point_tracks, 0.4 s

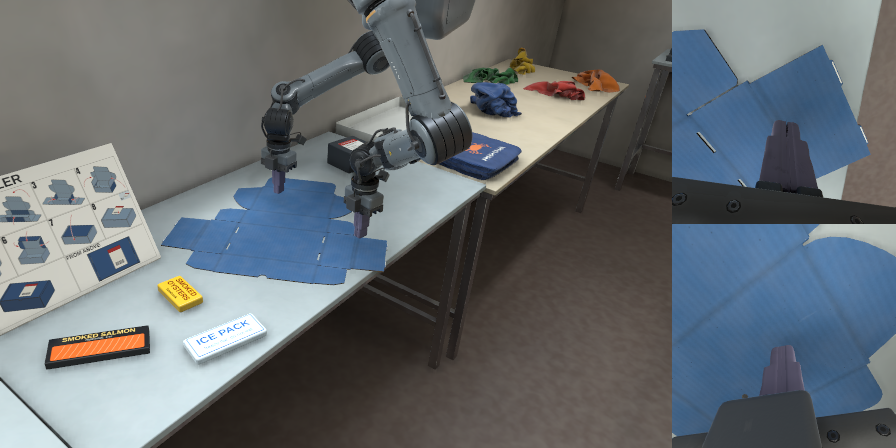R -169 -106 1688, -5 86 51, -84 -31 44, 0. L 65 20 1485, -5 86 51, 67 41 -62, 0. Base. Camera 818, 5 -86 -51
0: (277.8, 149.8, 1.627)
1: (280.6, 188.1, 1.684)
2: (275.2, 186.2, 1.692)
10: (363.3, 189.8, 1.424)
11: (362.5, 232.3, 1.479)
12: (357.1, 229.1, 1.492)
base: (0.000, 0.000, 0.000)

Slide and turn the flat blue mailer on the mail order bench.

0: (287.3, 149.6, 1.626)
1: (291.2, 187.4, 1.687)
2: (283.2, 186.9, 1.688)
10: (316.8, 189.8, 1.413)
11: (316.3, 233.7, 1.463)
12: (314.0, 228.8, 1.483)
